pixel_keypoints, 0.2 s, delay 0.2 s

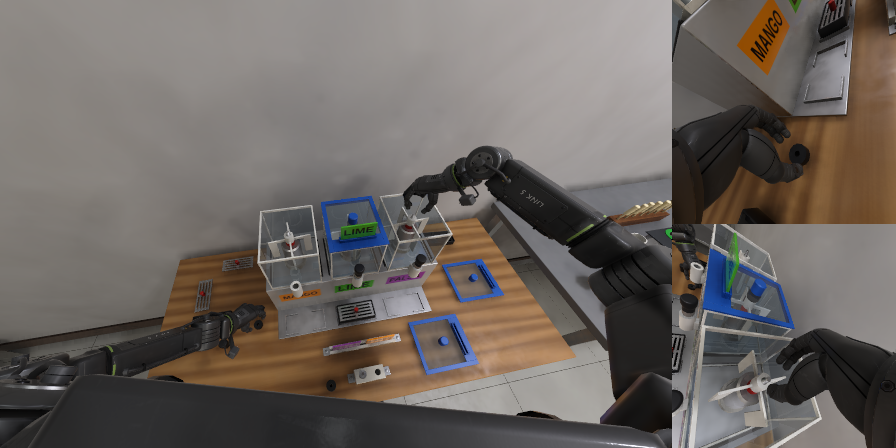R 224 -46 633, -1 63 78, -86 -40 31, 28, tips 13 19 105, 20 60 106, 6 60 105, -8 34 55, -18 33 50. L -270 332 769, 0 62 78, -57 64 -51, 38, tips 13 -14 105, 19 -65 105, 6 -65 105, -8 -34 55, -18 -33 50. Base. Head 5 52. Camera 845, 0 -62 -79

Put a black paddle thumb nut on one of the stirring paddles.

R594422500586478502572470498t501500500m500500500r500500500l499500499 L410632526416657527427639519t500493500i500505500m500505500r500500500l500500499 B500500500
